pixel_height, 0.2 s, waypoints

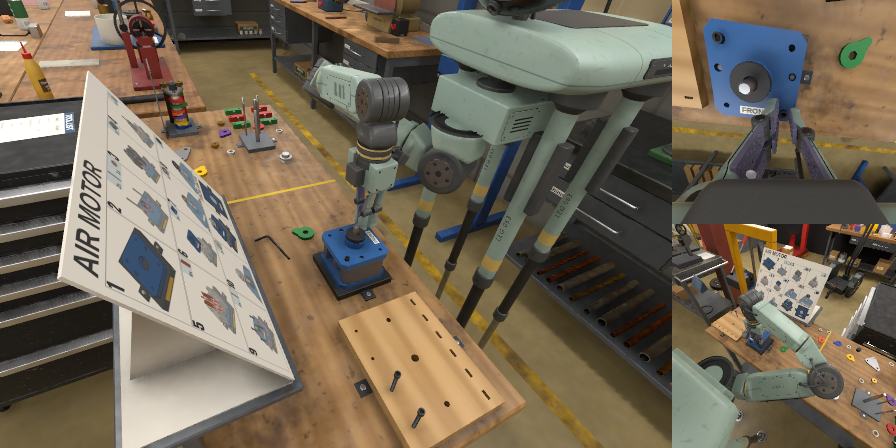R 87 443 554, 0 100 0, -55 0 83, 13. Base. Camera 524, 4 64 77, 100 -7 0

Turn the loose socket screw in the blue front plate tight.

R362217081500444500500 B500500500
